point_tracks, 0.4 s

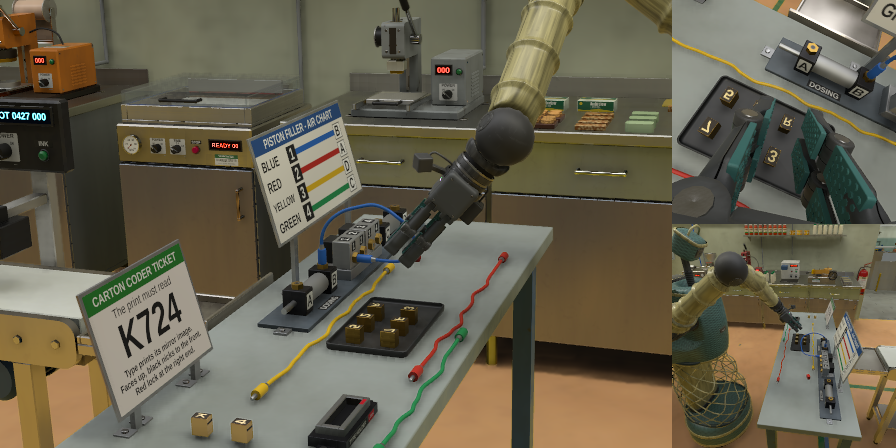R 108 34 1652, -62 71 33, 19 -27 94, 28. Camera 617, -3 -96 -27
0: (454.9, 189.3, 1.612)
1: (402.2, 249.3, 1.629)
2: (406.2, 240.4, 1.675)

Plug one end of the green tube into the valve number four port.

0: (456.7, 188.7, 1.612)
1: (419.5, 260.5, 1.609)
2: (414.2, 249.9, 1.663)
